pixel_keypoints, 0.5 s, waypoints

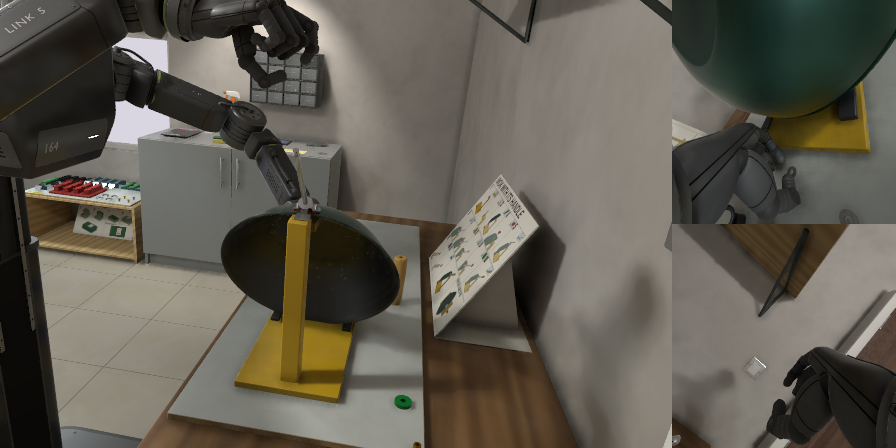R -42 -162 541, 57 80 18, 81 -50 -31, 10, tips 14 23 90, 14 56 92, 5 36 62, -9 34 55, -18 33 50. L -36 174 1072, -5 95 30, -59 -27 76, 7, tips 14 -25 91, 15 -54 92, 6 -37 62, -8 -33 55, -18 -33 50. Base. Camera 538, 8 -94 -33

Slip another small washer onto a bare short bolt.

R394136501t500499501i500500500m500500499r500500500l500500499 L485546503479620502486627502t500499500i500500500m500500499r500500500l501500500
